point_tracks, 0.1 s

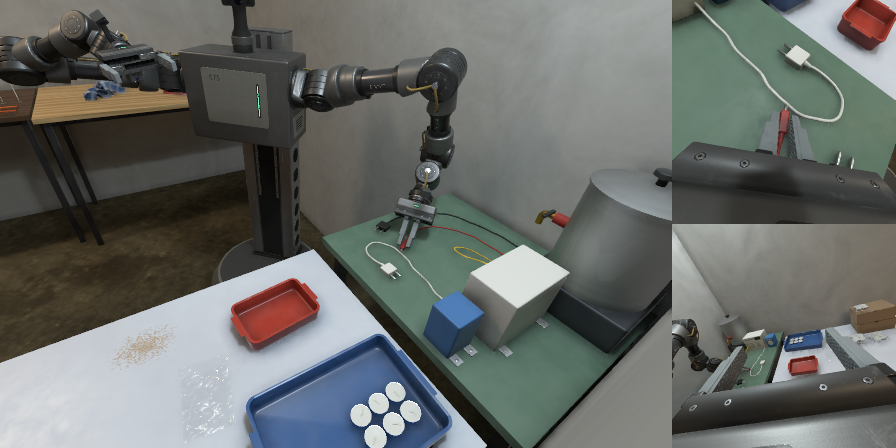R -421 -338 735, 70 50 -51, -71 46 -53, 110. L 197 53 956, -35 93 -13, -90 -30 33, 14. Base. Camera 604, 5 -81 -58
0: (123.6, 56.6, 0.797)
1: (172.8, 63.7, 0.770)
2: (112.8, 76.3, 0.701)
10: (417.1, 202.9, 0.971)
11: (397.8, 239.5, 0.962)
12: (409.4, 243.2, 0.950)
base: (0.000, 0.000, 0.000)

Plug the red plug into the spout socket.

0: (123.7, 56.7, 0.796)
1: (172.9, 63.8, 0.770)
2: (112.9, 76.4, 0.700)
10: (417.1, 203.0, 0.971)
11: (400.4, 240.4, 0.959)
12: (407.1, 242.6, 0.952)
